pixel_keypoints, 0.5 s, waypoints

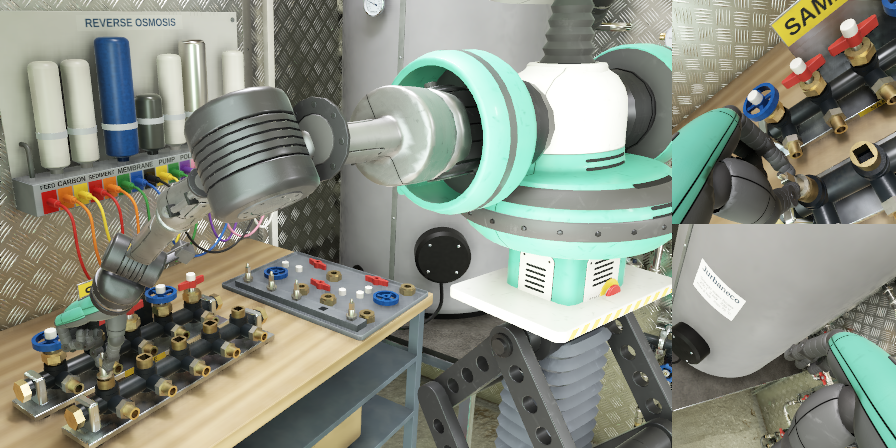R 451 -301 1241, -1 95 31, -13 -31 94, 96, tips 15 -12 123, 21 106 124, 4 106 125, -13 107 122, -28 104 102. L -341 201 918, -5 94 35, 84 22 -50, 0, tips 14 -37 123, 16 -56 126, 6 -44 67, -10 -42 59, -21 -40 54. Base. Camera 597, 1 -95 -32

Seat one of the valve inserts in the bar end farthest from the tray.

R730176499737275500710268500 L261609503273721502264715502t501495499i501508498m500500501r500500501l500500501 B500500500
